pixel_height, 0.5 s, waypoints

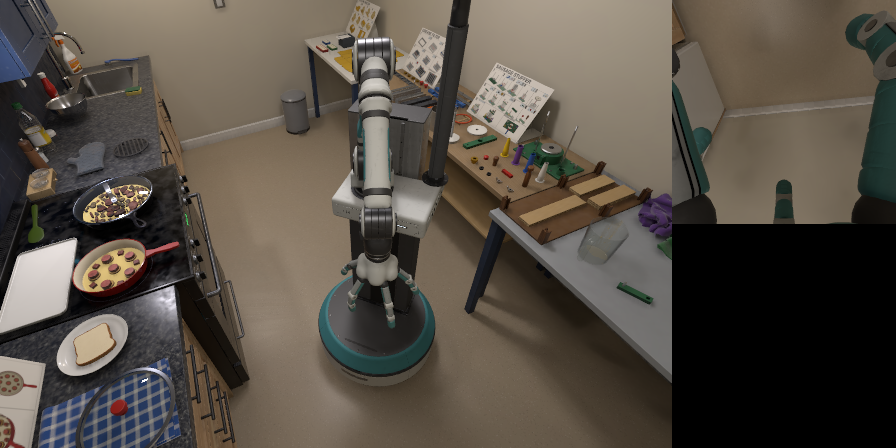R 52 799 563, 0 100 0, 79 0 -62, 158, tips 0 -106 137, 74 -23 147, 58 81 142, -58 81 142, -74 -24 147. Base. Camera 1125, -5 70 72, 100 7 0

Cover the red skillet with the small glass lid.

R376291326500500500500t500500500i500500500m500500500r500500500l499500500 B607415371
